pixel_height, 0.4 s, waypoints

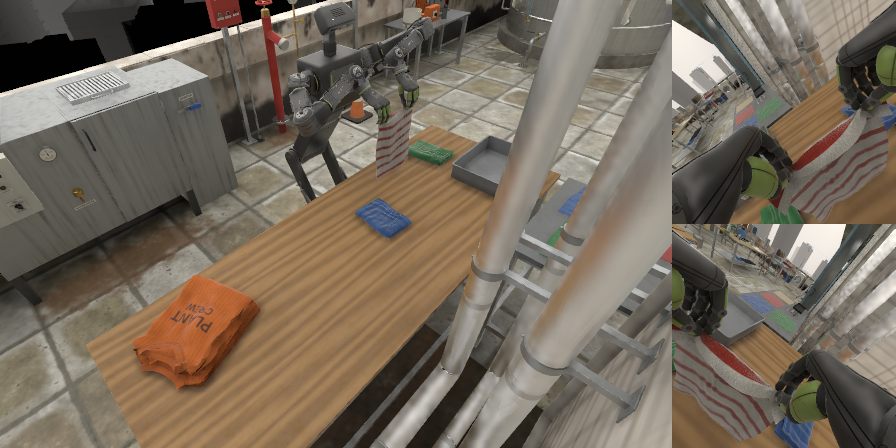R 177 782 1492, 17 98 -1, 80 -15 -59, 0, tips 16 45 122, 21 59 126, 4 56 124, -13 52 121, -27 54 109. L 291 782 1610, 1 98 -18, -58 15 80, 0, tips 16 -45 122, 20 -59 125, 3 -56 124, -12 -53 122, -28 -55 109. Base. Camera 1113, -3 68 73, 100 4 0

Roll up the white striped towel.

R380115343500500501500t502523488i499482492m500495498r500501500l500500500 L402102342500500500500t502479489i500517494m501506497r500499500 B500500500
